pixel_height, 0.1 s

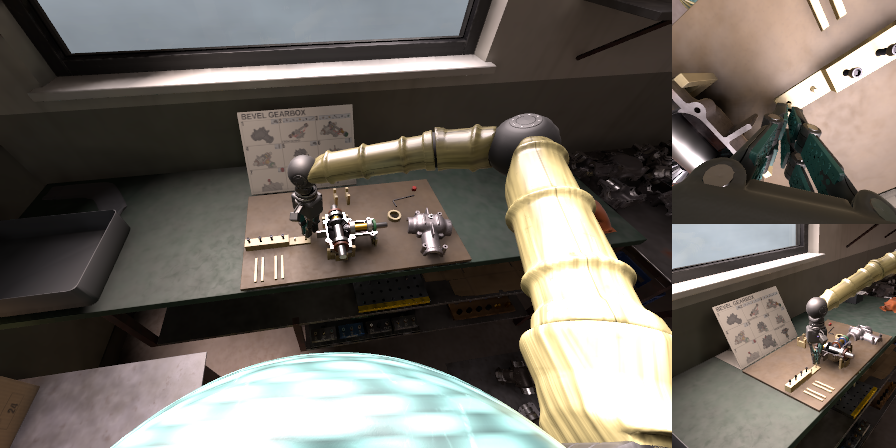R -85 681 575, 0 100 -1, -75 0 66, 5. Base. Head -2 49. Camera 736, 0 75 66, 100 0 0

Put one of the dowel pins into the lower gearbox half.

R311220089500489500495
